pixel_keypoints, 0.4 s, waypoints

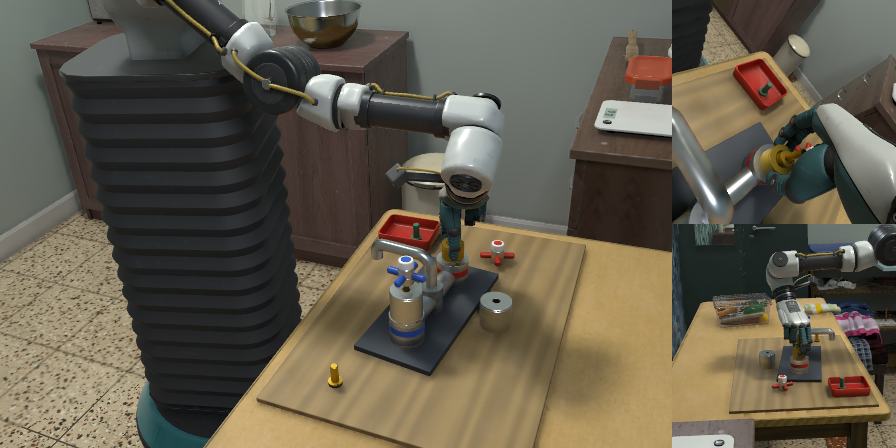R 191 33 1104, 8 87 49, 7 -50 87, 30, tips 16 24 124, 24 68 126, 6 69 125, -10 43 56, -22 42 51. Base. Camera 682, -7 -86 -50

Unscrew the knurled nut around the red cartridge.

R617431498611543497619517499t500496500i500504500m500504500r500499500l501499501 B500500500
